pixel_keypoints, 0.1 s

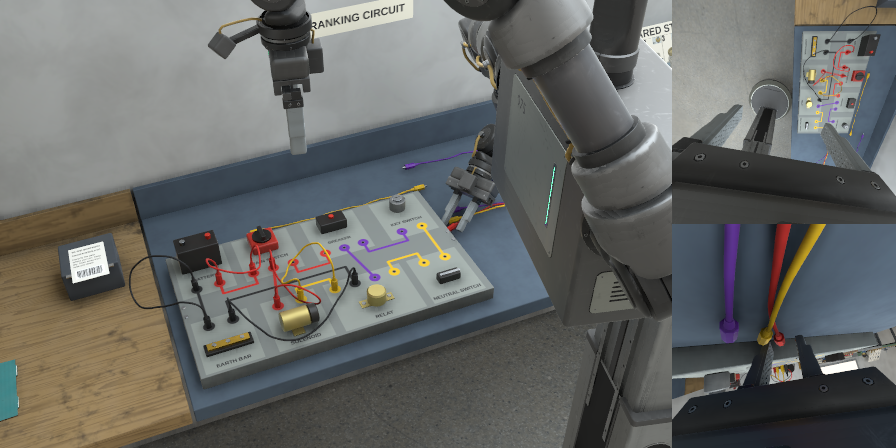R 272 -3 1753, -47 88 -3, 75 39 -54, 32. L -57 -141 1048, 6 78 63, -12 -62 78, 110. Base. Camera 1135, -5 -78 -63

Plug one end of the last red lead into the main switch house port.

R645415499611476499630489499 L450226500 B500500500
